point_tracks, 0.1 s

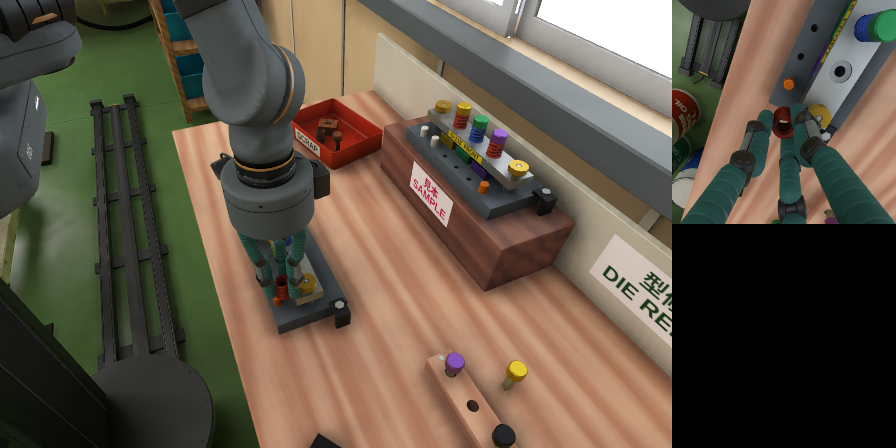R -75 84 590, 0 72 70, -1 -70 72, 22. Base. Camera 580, 1 -71 -70
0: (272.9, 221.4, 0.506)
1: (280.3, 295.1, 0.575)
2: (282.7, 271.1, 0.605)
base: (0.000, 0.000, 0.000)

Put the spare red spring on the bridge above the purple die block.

0: (278.5, 192.3, 0.520)
1: (290.3, 265.1, 0.592)
2: (281.4, 247.0, 0.617)
